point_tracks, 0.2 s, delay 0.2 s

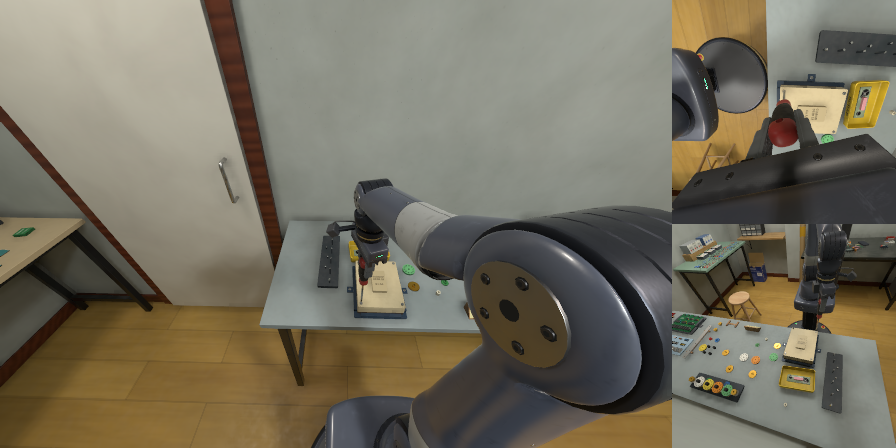R 78 116 596, 0 76 65, -30 -62 73, 31. Base. Camera 1505, 0 -77 -64
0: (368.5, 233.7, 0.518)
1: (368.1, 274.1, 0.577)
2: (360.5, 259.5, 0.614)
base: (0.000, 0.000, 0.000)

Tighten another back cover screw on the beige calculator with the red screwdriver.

0: (368.0, 237.6, 0.524)
1: (368.1, 275.3, 0.588)
2: (359.7, 264.3, 0.616)
